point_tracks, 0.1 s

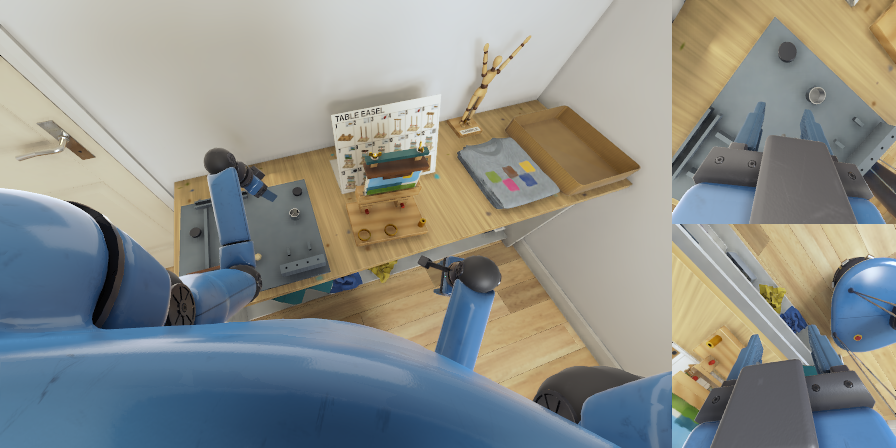R 309 160 715, 8 26 96, -22 95 -24, 66. L -238 -110 844, 29 22 93, 70 61 -37, 52. Base. Camera 1558, 0 -48 -88
0: (456.9, 275.4, 0.600)
1: (442.1, 263.1, 0.726)
2: (438.5, 292.5, 0.705)
10: (244.1, 177.4, 0.732)
11: (272.5, 197.1, 0.831)
12: (260.0, 185.5, 0.857)
base: (0.000, 0.000, 0.000)

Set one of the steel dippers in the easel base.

10: (228.3, 185.0, 0.736)
11: (258.3, 203.8, 0.834)
12: (246.9, 191.4, 0.861)
